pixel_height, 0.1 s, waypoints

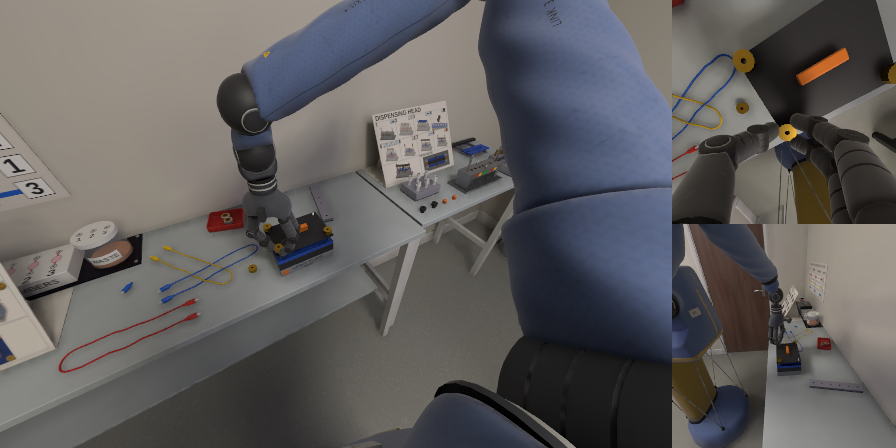R -158 472 449, 0 100 0, 100 0 -7, 13, tips 0 -17 177, 15 17 177, -15 19 178. Base. Camera 593, 0 66 75, 100 0 0

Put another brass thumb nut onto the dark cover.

R276244120500567500488t500510496i500494498m500490496 B500500500
